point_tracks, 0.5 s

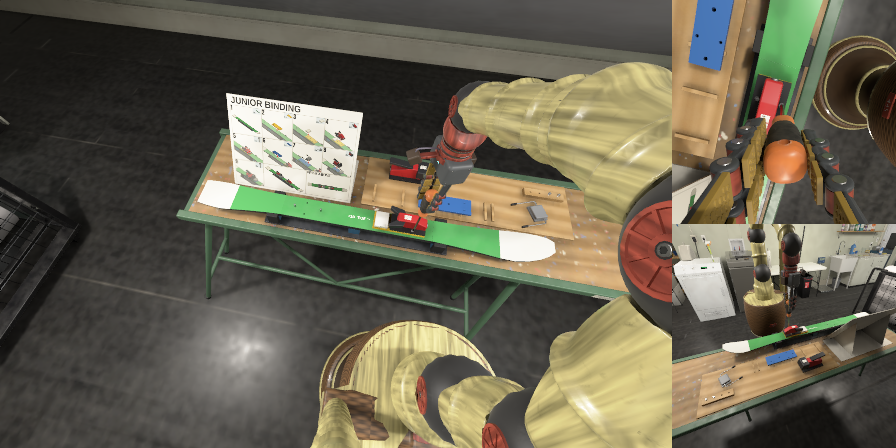R 234 -60 730, 0 48 88, 11 87 -48, 31. Base. Camera 870, 0 -46 -89
0: (444.6, 167.9, 0.625)
1: (426.1, 190.7, 0.743)
2: (431.6, 207.7, 0.718)
base: (0.000, 0.000, 0.000)

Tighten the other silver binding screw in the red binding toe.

0: (442.9, 167.8, 0.626)
1: (420.1, 195.9, 0.735)
2: (436.6, 201.0, 0.727)
